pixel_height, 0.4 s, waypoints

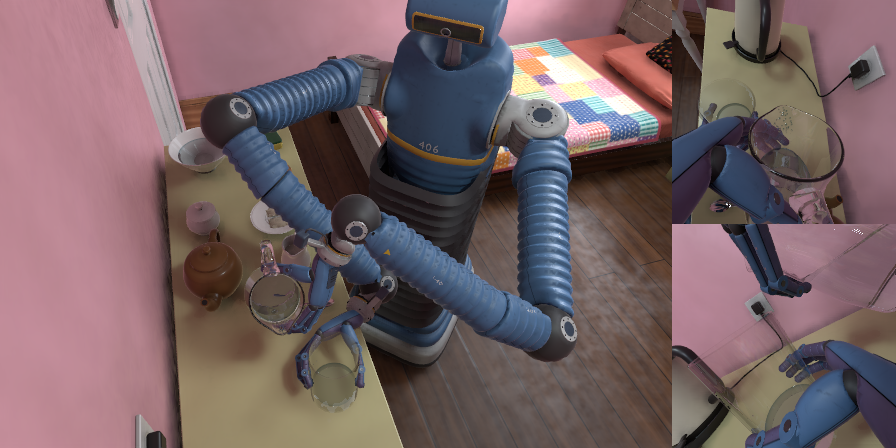R 0 923 413, 1 24 -97, -100 0 -1, 90, tips 15 -7 143, 23 96 142, 6 98 142, -11 99 137. L -124 765 517, -84 51 18, -27 -69 67, 95, tips 5 7 143, 25 -100 142, 7 -106 142, -10 -107 137. Camera 987, 0 74 67, 100 0 0

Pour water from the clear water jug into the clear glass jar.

R335380064500500500485t500538499i498471498m500483499r500491500 L253297221479521497485t509462501i497534497m499525499r499508501
